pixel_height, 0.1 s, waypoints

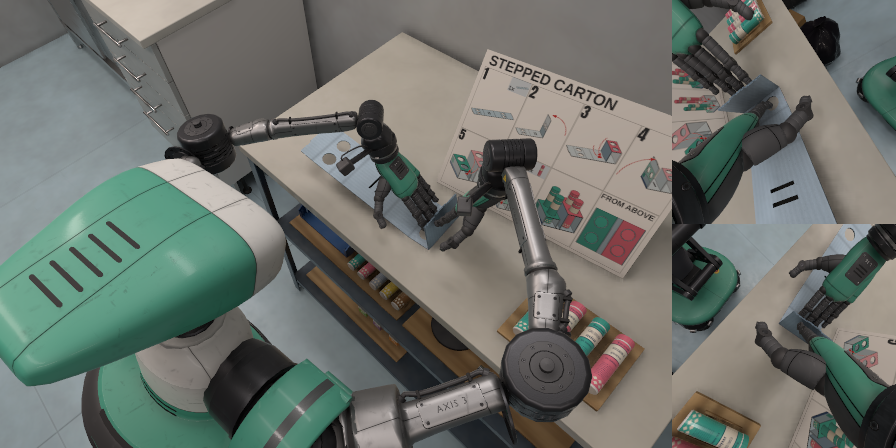R 204 790 489, 36 86 -36, -60 50 62, 65, tips 90 71 76, 28 149 90, 4 154 102, -17 144 99, -39 124 84. L 31 860 644, -21 96 17, -77 -27 58, 63, tips 90 -72 73, 26 -143 96, 4 -155 100, -18 -147 96, -39 -125 83. Base. Camera 878, -8 82 57, 99 10 0

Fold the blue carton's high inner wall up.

R480238084500500501503t499500501i498504493m501506492r500503497l500500499 L387205008503500507484t500500500i500499500m499509510r500500499l500500500 B500500500
